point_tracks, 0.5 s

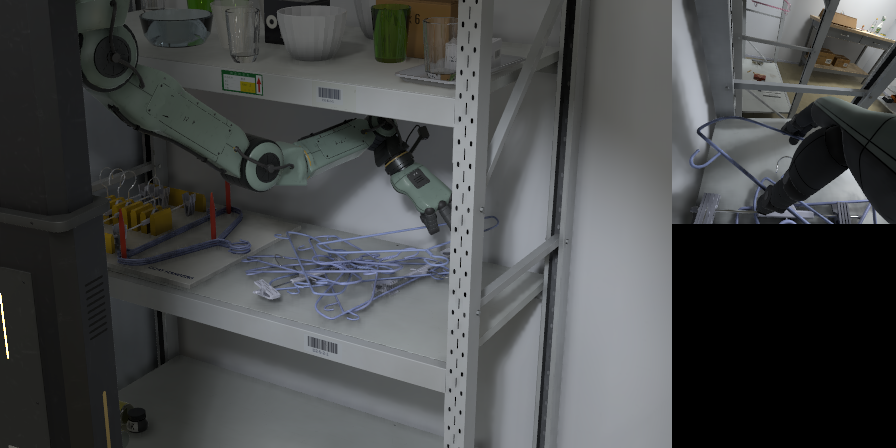R 234 17 2248, 32 81 49, 49 30 -82, 94, tips 20 -2 150, 30 116 152, 8 106 150, -13 52 68. Base. Camera 901, -1 -94 -35
0: (430.4, 184.0, 2.189)
1: (430.5, 223.0, 2.295)
2: (461.7, 239.7, 2.202)
3: (0.020, -0.002, 0.150)
4: (0.030, 0.116, 0.152)
5: (0.008, 0.106, 0.150)
6: (-0.013, 0.052, 0.068)
base: (0.000, 0.000, 0.000)

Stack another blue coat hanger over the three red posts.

0: (403.3, 173.7, 2.215)
1: (403.2, 214.9, 2.314)
2: (431.7, 228.0, 2.235)
3: (0.021, 0.018, 0.152)
4: (0.030, 0.110, 0.153)
5: (0.008, 0.099, 0.149)
